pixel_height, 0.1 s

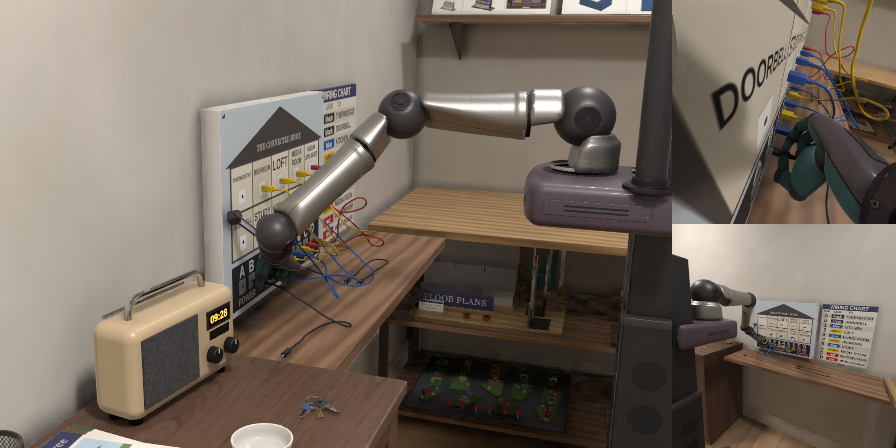R -155 530 1601, -37 89 29, 40 -13 91, 1, tips 17 35 106, 19 56 107, 6 45 63, -10 43 56, -22 42 51. Base. Camera 624, 0 24 97, 100 -1 0

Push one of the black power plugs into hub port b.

R260284095500500500499t503515492i503485490m500500500r500499500l500500500 B500500500
